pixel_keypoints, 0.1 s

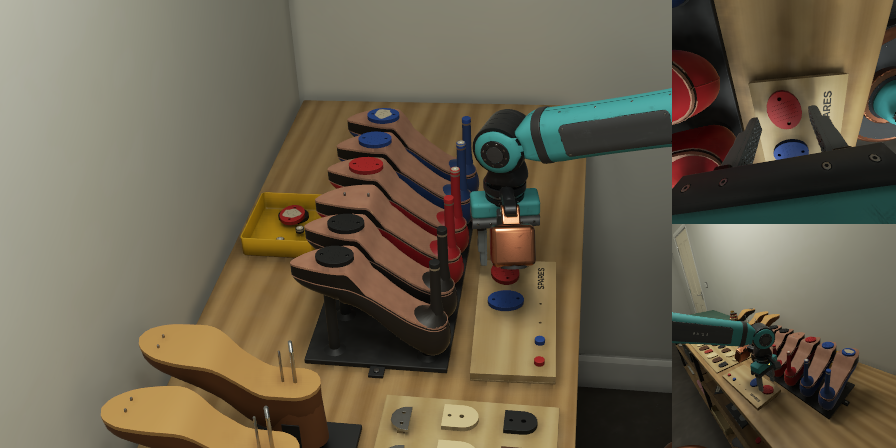R 288 54 1908, 8 83 55, 100 -5 -7, 61. Base. Camera 1174, -8 -83 -55

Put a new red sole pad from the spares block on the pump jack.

R666466503643556503690552504 B500500500
